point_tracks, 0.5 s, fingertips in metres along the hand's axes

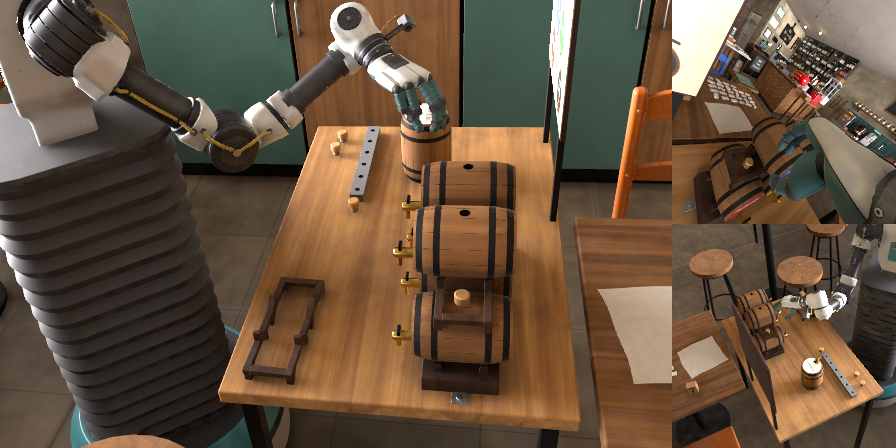R 160 -174 1269, 34 90 26, 48 7 -88, 38, tips 15 20 124, 24 72 126, 6 73 125, -10 40 66, -21 39 59. Base. Camera 918, -10 -79 -60
0: (404.6, 56.9, 1.237)
1: (417.0, 123.9, 1.294)
2: (436.5, 122.2, 1.243)
3 thumb: (0.015, 0.020, 0.124)
4 index: (0.024, 0.072, 0.126)
5 middle: (0.006, 0.073, 0.125)
6 ring: (-0.010, 0.040, 0.066)
7 little: (-0.021, 0.039, 0.059)
base: (0.000, 0.000, 0.000)

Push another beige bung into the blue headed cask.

0: (398.2, 46.5, 1.268)
1: (402.9, 112.7, 1.329)
2: (429.3, 109.5, 1.295)
3 thumb: (0.015, 0.021, 0.124)
4 index: (0.023, 0.072, 0.126)
7 little: (-0.021, 0.039, 0.060)
